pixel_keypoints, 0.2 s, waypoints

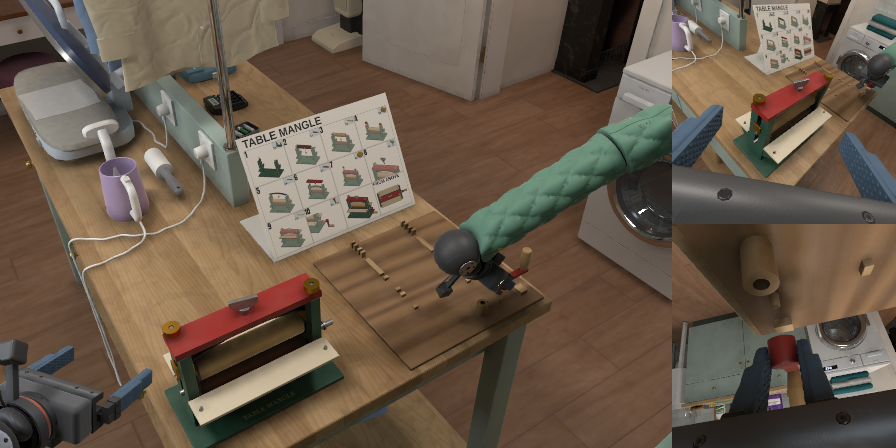R 355 119 1383, 61 31 73, -54 -51 67, 25. L -302 187 848, 31 -25 92, 94 19 -27, 110. Base. Camera 1032, -1 -79 -62

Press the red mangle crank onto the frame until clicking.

R639550491665581499659573486 L201784499312732499228694499 B500500500
